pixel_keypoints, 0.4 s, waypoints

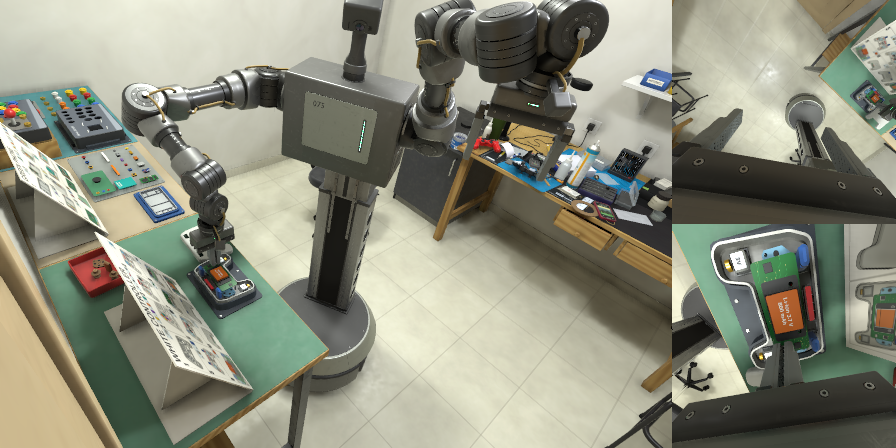R -353 106 1144, -12 76 63, -74 35 -57, 4. L 279 -103 649, -12 76 63, -92 -33 21, 110. Camera 914, 12 -77 -63

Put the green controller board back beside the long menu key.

R376511508381556505377559510 L699300500
